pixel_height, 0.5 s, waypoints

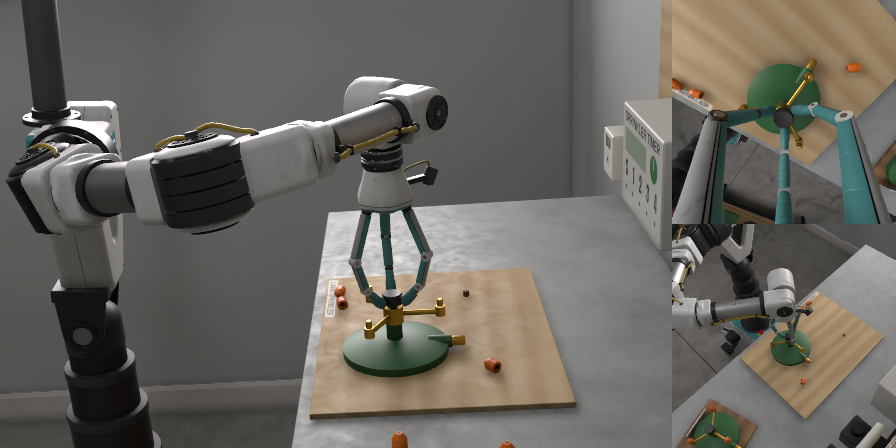R 34 618 1342, 1 100 0, 3 0 -100, 27, tips 0 -20 199, 17 9 199, -17 11 200. Base. Camera 718, -3 35 94, 100 8 0

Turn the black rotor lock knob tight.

R392295100501644500485t500507498i489496496m511492496 B500500500
